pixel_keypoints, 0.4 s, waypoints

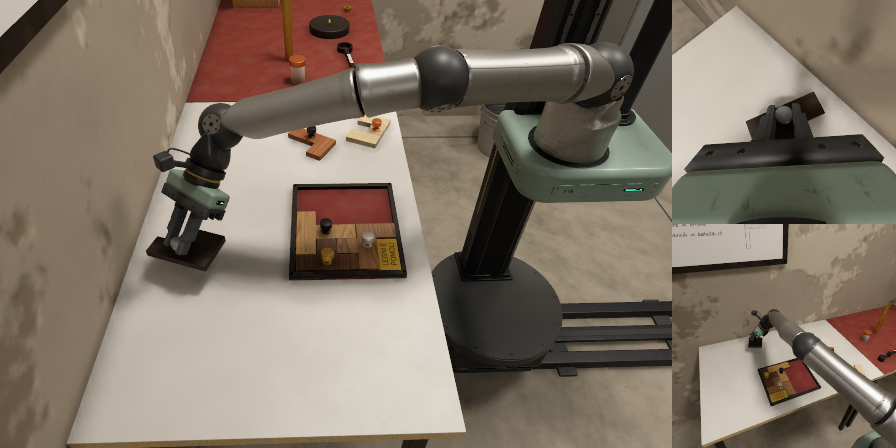R -283 35 857, -40 90 19, -79 -44 42, 23. Camera 719, 1 -70 -71

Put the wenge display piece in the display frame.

R402384517402486513386483497
